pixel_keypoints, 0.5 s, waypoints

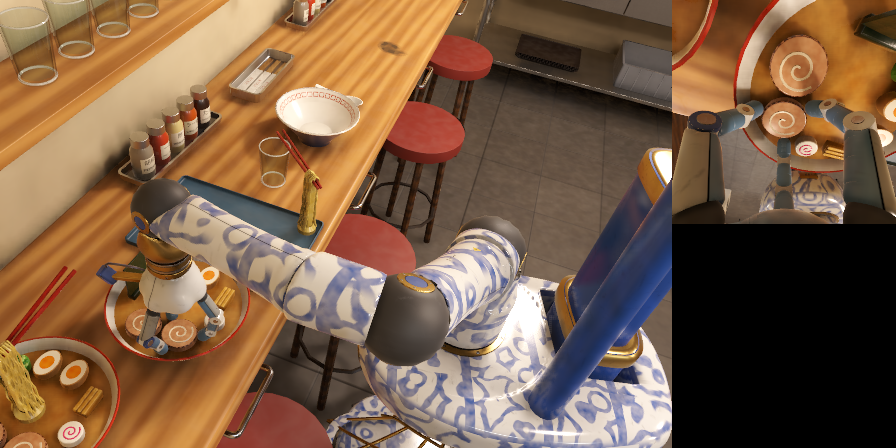R -239 162 889, -10 72 68, 53 -54 65, 55, tips 0 -35 146, 31 18 146, -31 18 146. Base. Camera 1721, 11 -72 -69

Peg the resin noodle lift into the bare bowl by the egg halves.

R405403532399520525410469533t500497500i502501500m498501500 B500500500
